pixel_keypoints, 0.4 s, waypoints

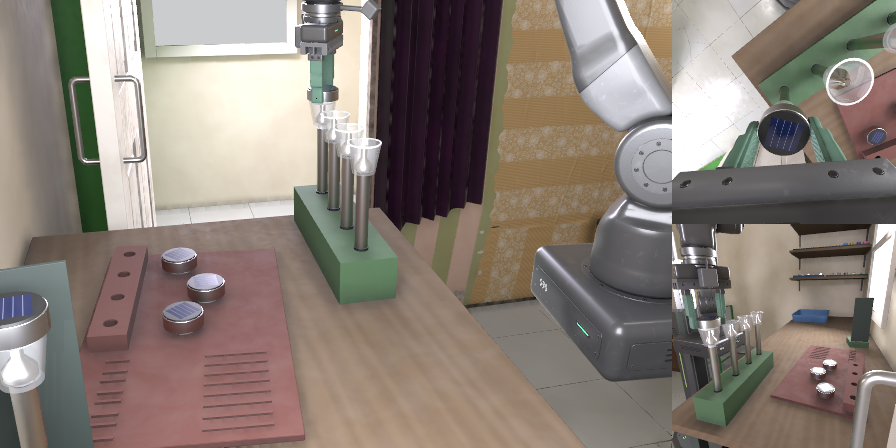R -24 -233 1236, -1 92 39, -25 38 -89, 54. Camera 527, 1 -92 -39

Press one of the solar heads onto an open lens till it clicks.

R485203502492299507479315496
